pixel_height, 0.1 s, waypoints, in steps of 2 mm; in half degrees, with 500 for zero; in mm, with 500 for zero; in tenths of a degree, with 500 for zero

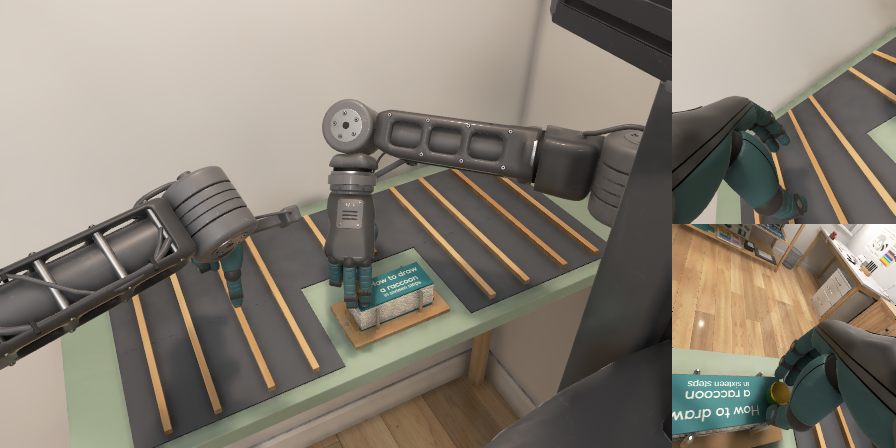R 1 574 556, -2 100 -1, -13 -1 -99, 31, tips 15 24 124, 23 69 125, 7 70 125, -10 40 66. L -176 521 530, -1 100 2, 42 3 -91, 61, tips 15 -9 124, 24 -85 125, 6 -85 125, -10 -40 66. Base. Camera 1469, -4 63 77, 100 6 0

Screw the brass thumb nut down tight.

R360285447501467499501t500500499i500499500m500500500r500500500 L227278473500500500501t500500500i500500499m500500500r500500500 B500500500
